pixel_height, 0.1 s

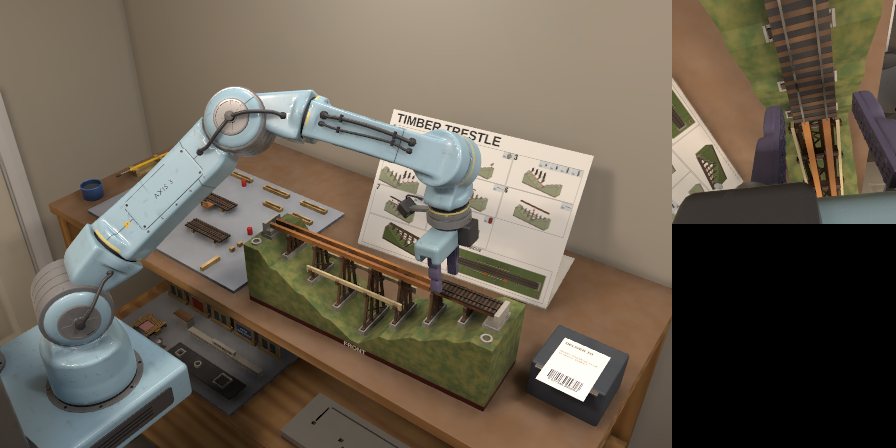R 176 665 867, 10 99 -7, -58 0 -81, 46. Base. Camera 851, -1 55 83, 100 2 0

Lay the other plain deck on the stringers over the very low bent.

R437254201500500500500 B500500500
